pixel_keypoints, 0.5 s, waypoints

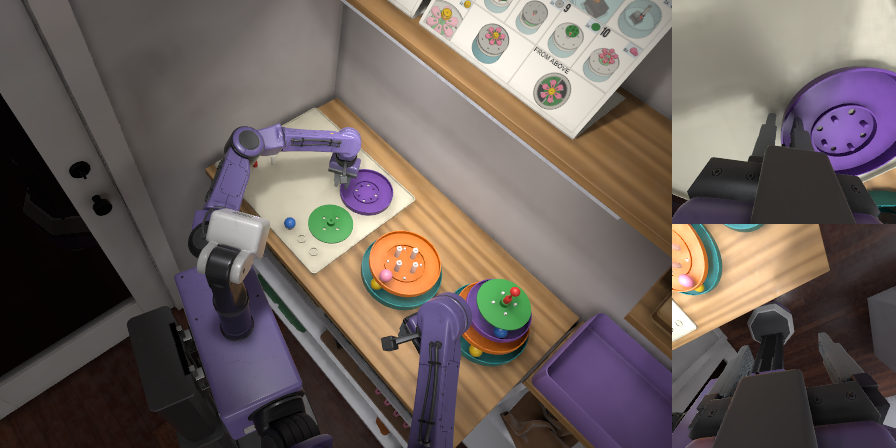R 171 273 1031, -8 53 84, 43 79 -45, 94. L 20 -139 1679, -8 53 85, 96 27 -8, 23. Base. Camera 1367, 8 -53 -84

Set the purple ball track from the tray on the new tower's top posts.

R594664500 L508402496508437497502434496
